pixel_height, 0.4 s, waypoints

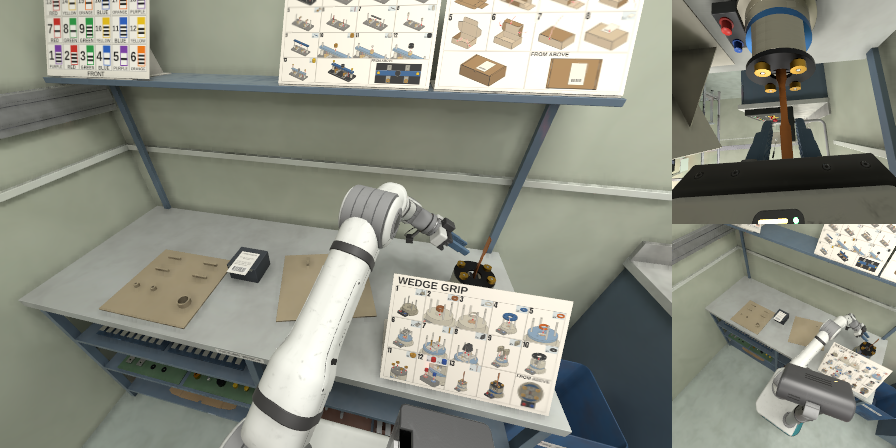R 405 549 634, 84 51 -19, 22 0 98, 30. Base. Head -77 36. Camera 780, 0 59 81, 100 0 0

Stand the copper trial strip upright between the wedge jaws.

R458233279500500500500 B500500500
